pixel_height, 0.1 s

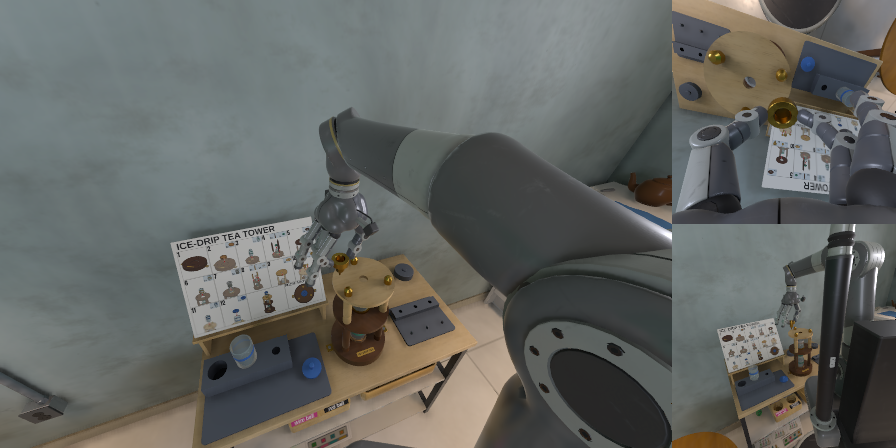R 9 399 423, -3 100 -1, -85 -4 -52, 38, tips 0 -34 175, 30 94 176, 0 28 178, -30 95 176. Base. Camera 811, 0 58 81, 100 0 0

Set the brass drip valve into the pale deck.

R357249421500513499485t500512497i500500500m500483495r500500500 B500500500
